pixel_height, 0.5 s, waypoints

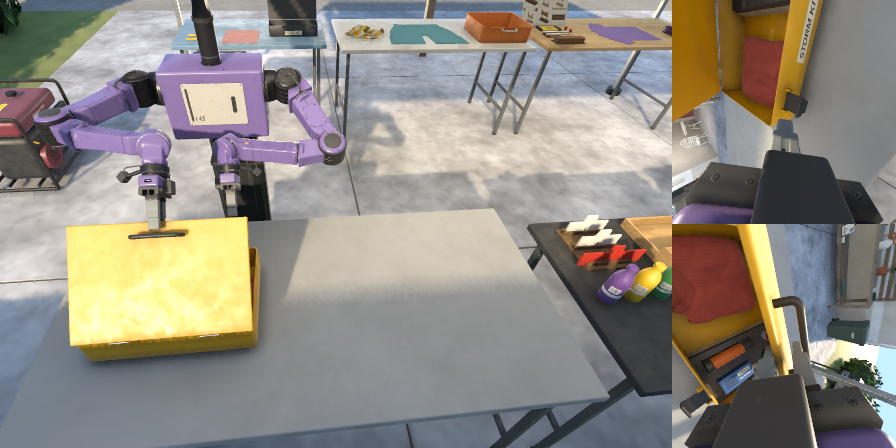R -446 687 684, 7 68 -73, 7 -73 -68, 25. L -314 826 887, 7 74 -67, -8 67 74, 0. Base. Camera 999, 2 70 71, 100 -3 0

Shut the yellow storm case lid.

R163226273492500499499 L231212173500500500501 B500500500
